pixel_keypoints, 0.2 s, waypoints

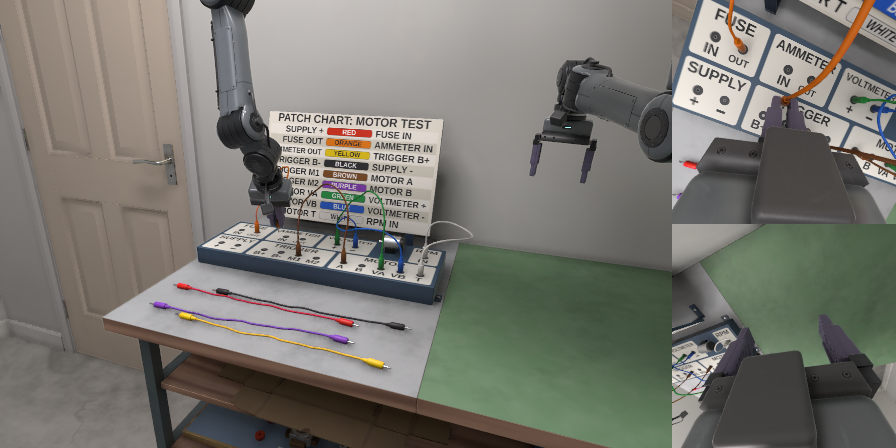R 508 -116 1000, -2 93 36, 86 20 -47, 94. L -149 -12 1110, 5 65 75, 99 5 -12, 11. Base. Camera 1353, 1 -94 -34

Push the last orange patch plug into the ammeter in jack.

R730344500 L434453535449495539442494539 B500500500
